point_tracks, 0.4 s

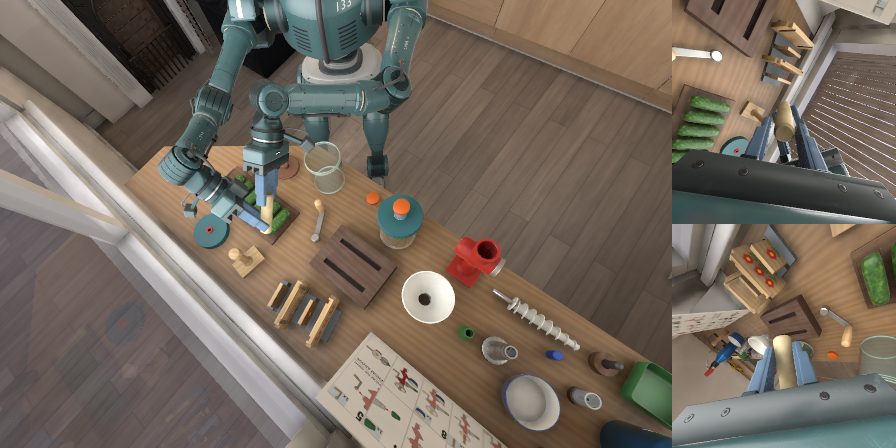R -173 -4 717, 65 53 55, -27 -51 82, 24. L -156 -61 689, -13 87 49, -33 43 -84, 34. Base. Camera 885, -14 -34 -93
0: (217.4, 191.2, 0.652)
1: (262.1, 226.1, 0.699)
2: (260.7, 216.6, 0.735)
10: (266.6, 143.1, 0.631)
11: (259.3, 200.3, 0.666)
12: (271.7, 191.8, 0.712)
base: (0.000, 0.000, 0.000)

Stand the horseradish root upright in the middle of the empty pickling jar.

0: (217.4, 191.1, 0.652)
1: (262.0, 225.7, 0.700)
2: (260.7, 216.9, 0.734)
10: (266.6, 143.0, 0.630)
11: (260.3, 199.6, 0.669)
12: (270.8, 192.4, 0.708)
